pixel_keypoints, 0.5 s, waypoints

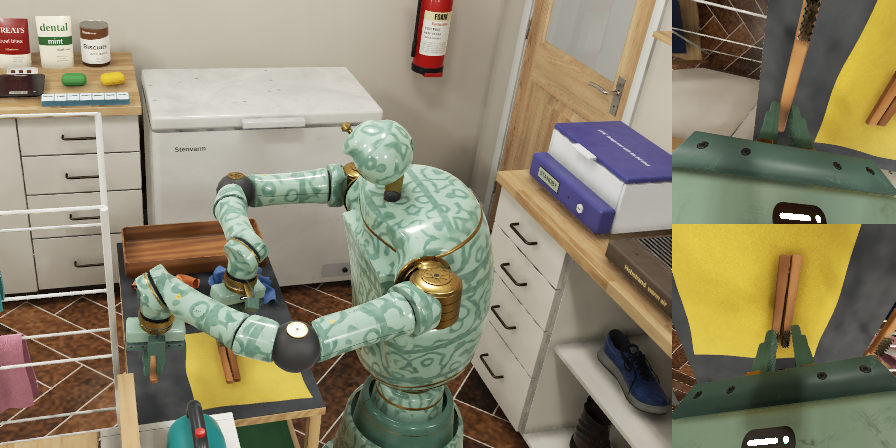R -231 235 1688, -22 86 45, -78 12 -61, 22. L -372 294 1575, -17 82 54, 95 1 30, 14. Base. Camera 1132, 8 -86 -50

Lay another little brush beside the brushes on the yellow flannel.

R381557534382616537373630532 L345649503348715502338716505 B500500500
